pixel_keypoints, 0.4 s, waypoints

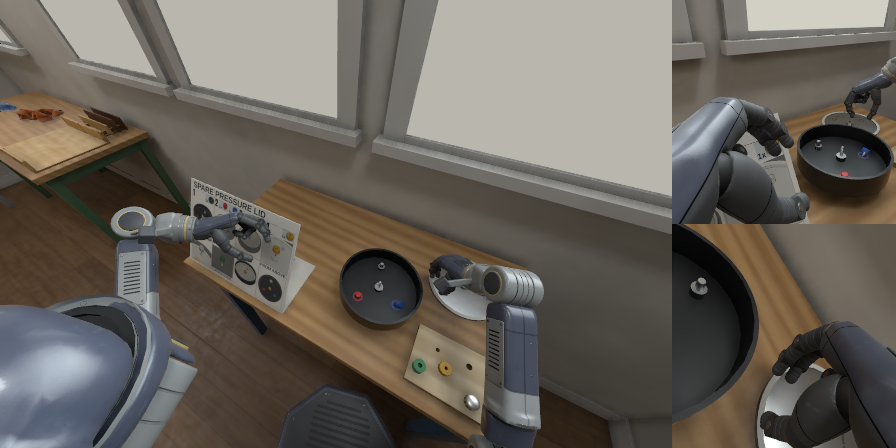R 290 165 630, 0 66 75, -6 -75 66, 36, tips 15 22 125, 24 72 126, 6 73 126, -10 40 66, -21 39 60. L -190 56 538, 68 65 34, -63 75 -17, 45, tips 15 -17 124, 24 -77 125, 6 -77 125, -10 -40 66, -22 -39 60. Base. Camera 1557, 0 -67 -74

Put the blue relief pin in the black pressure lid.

R579575480566623479570592485t500500500i500501500m500500500r500500500l500500500 L378484500410551499431516501t500500500i500500500m500500500r500500500l501500500 B500500500
